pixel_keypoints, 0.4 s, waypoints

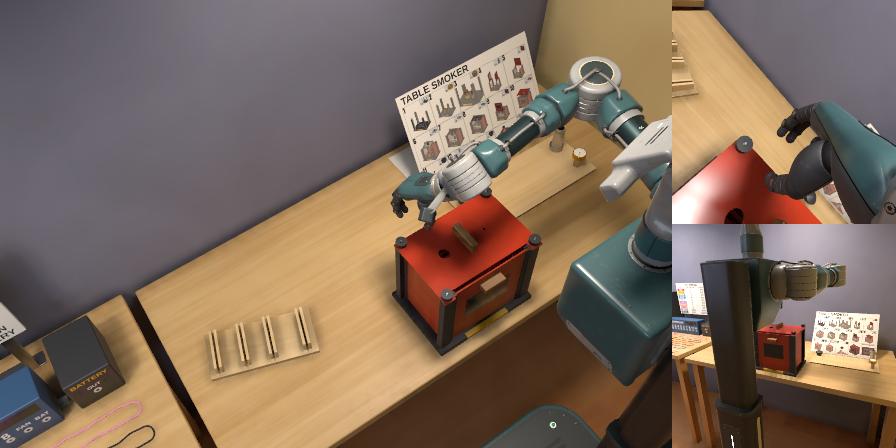R 168 -14 1459, 8 59 81, -76 -49 43, 49, tips 15 15 124, 24 79 125, 7 79 125, -10 40 63, -22 40 58. Base. Camera 1477, -9 -58 -81

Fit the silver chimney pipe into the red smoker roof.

R626369538633437536612413536t500500499i500500500m500501500r500500503l501499502 B500500500
